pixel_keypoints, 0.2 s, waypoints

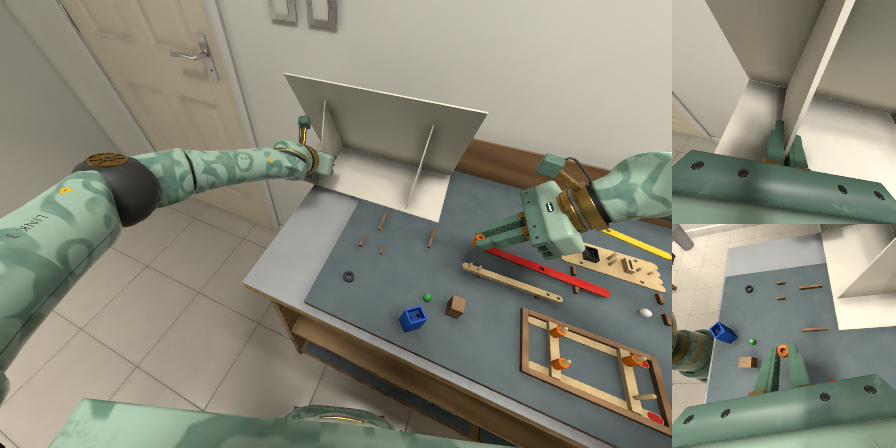R 267 26 461, -60 35 72, 27 -76 59, 14. L -27 -184 725, 35 -25 90, 91 32 -26, 3. Base. Camera 512, 0 -62 -78

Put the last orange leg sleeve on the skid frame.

R730483500647527509646513492 L497415471514412477509410474 B500500500
